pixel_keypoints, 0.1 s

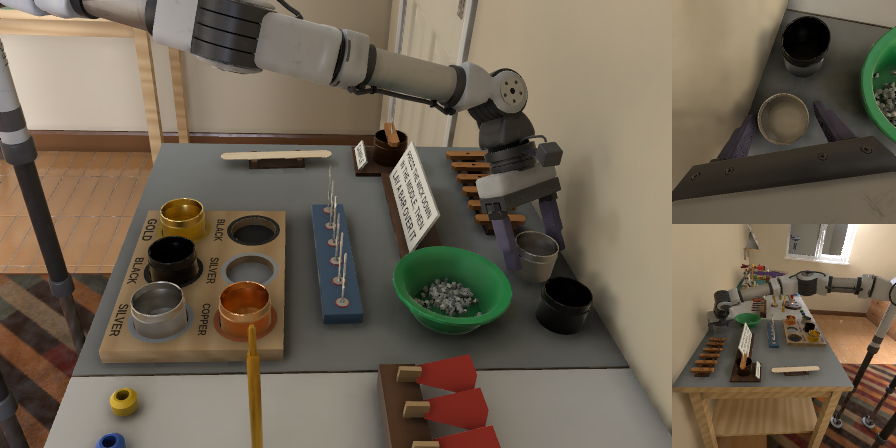R 280 39 833, 27 96 8, -84 27 -47, 80. Base. Camera 529, 5 -82 -57

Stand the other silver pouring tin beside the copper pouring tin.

R676417500713528494678552508 B500500500
